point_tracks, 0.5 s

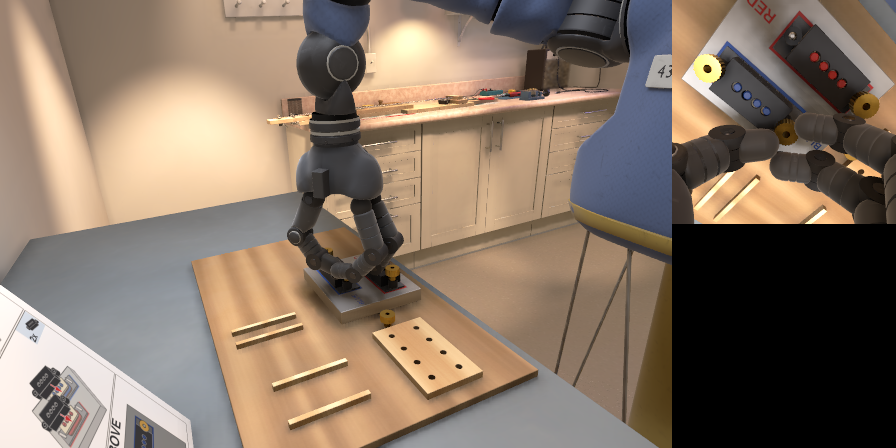R 11 67 563, 6 93 36, 88 12 -45, 2, tips 0 -15 159, 15 17 161, -15 0 155. Camera 319, -6 -93 -36
0: (337.6, 186.9, 0.520)
1: (335.7, 271.8, 0.568)
2: (350.2, 274.6, 0.558)
3: (0.000, -0.015, 0.159)
4: (0.015, 0.017, 0.161)
5: (-0.015, 0.000, 0.155)

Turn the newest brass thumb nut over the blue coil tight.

0: (335.4, 186.5, 0.524)
1: (339.7, 268.7, 0.577)
2: (341.6, 275.5, 0.558)
3: (0.000, -0.005, 0.153)
4: (0.015, 0.004, 0.155)
